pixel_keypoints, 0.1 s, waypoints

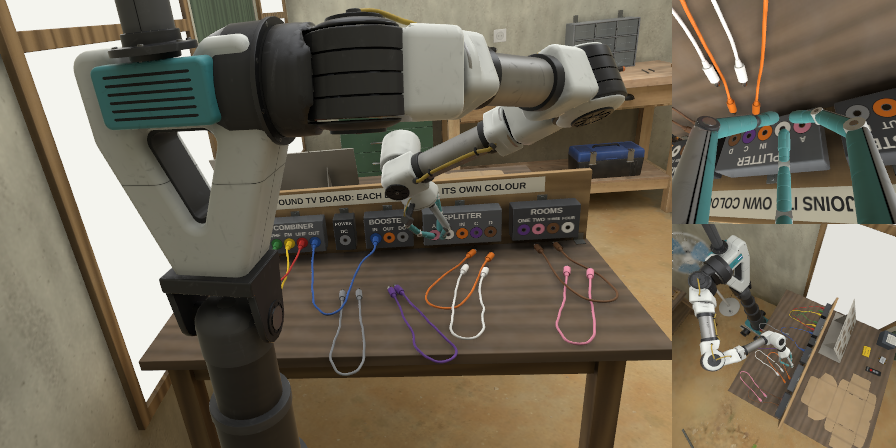R 249 22 1204, 41 56 72, -55 -48 69, 16, tips 0 -14 199, 13 7 199, -12 7 199. Base. Camera 616, -11 -91 -40

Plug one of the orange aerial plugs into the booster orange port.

R607477508627524505619511506t500500500i500500500m500500499 B500500500
